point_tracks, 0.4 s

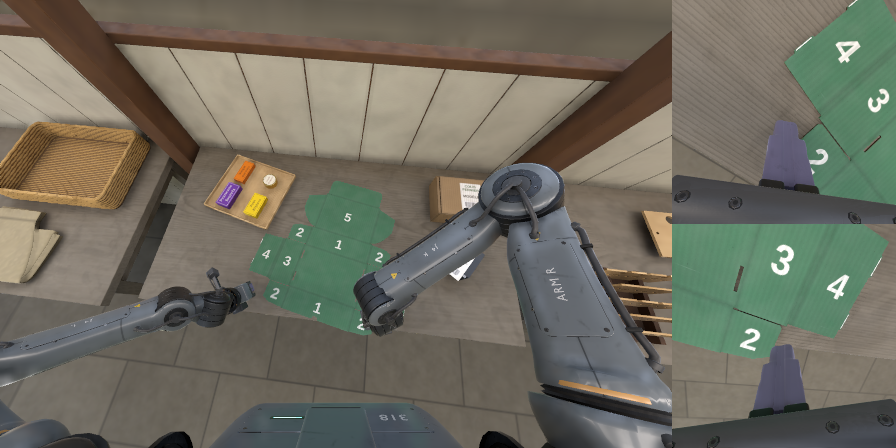R 126 277 675, 12 39 91, 96 -28 -1, 0. L -293 217 756, 4 5 100, 91 -41 -2, 0. Base. Head 0 69. Camera 841, 0 -36 -93
0: (379.5, 314.4, 0.566)
1: (373.7, 315.8, 0.675)
2: (380.1, 314.0, 0.675)
10: (230.1, 297.5, 0.636)
11: (251.0, 286.2, 0.756)
12: (245.6, 288.6, 0.756)
base: (0.000, 0.000, 0.000)
head: (-0.001, 1.200)

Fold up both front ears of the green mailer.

0: (380.3, 326.9, 0.608)
1: (375.5, 324.6, 0.720)
2: (381.7, 326.3, 0.715)
10: (244.4, 287.9, 0.660)
11: (258.3, 286.6, 0.776)
12: (252.4, 286.2, 0.775)
